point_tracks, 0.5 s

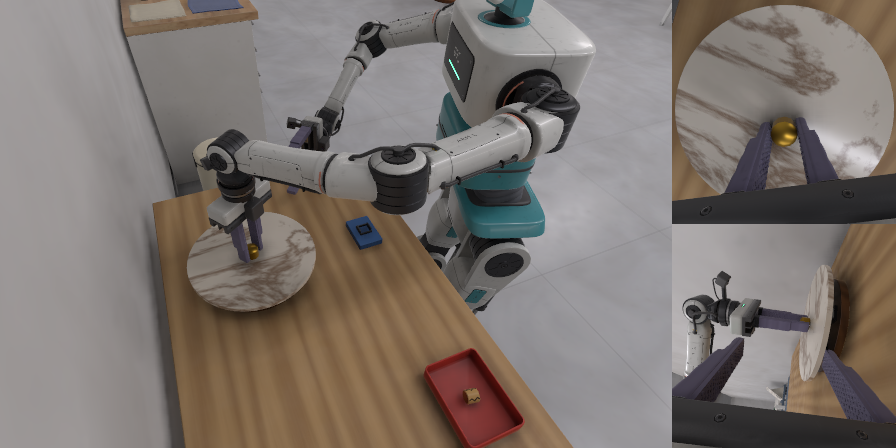R -110 -127 1018, -32 66 -67, 0 71 70, 100. L -186 56 900, -1 70 71, 54 -59 59, 31. Base. Camera 746, 0 -71 -71
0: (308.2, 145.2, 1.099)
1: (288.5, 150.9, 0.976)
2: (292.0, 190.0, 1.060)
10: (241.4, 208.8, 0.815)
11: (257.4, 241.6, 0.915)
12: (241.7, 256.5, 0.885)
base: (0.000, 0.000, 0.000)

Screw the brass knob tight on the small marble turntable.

0: (308.4, 145.2, 1.099)
1: (288.7, 150.9, 0.976)
2: (292.1, 190.0, 1.060)
10: (241.7, 209.5, 0.814)
11: (254.7, 250.3, 0.898)
12: (245.5, 248.8, 0.900)
